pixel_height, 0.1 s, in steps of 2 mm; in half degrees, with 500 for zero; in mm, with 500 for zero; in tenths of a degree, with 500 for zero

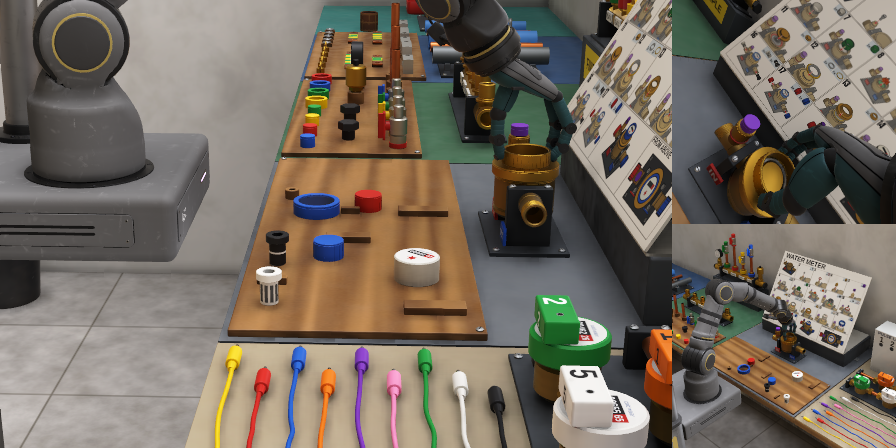R 221 339 1253, -3 100 0, 99 2 16, 48, tips 12 8 104, 20 68 105, 6 69 105. Base. Camera 1264, 0 32 95, 100 0 0

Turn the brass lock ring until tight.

R526147463499574499485t502515498i499490499m499489498 B500500500
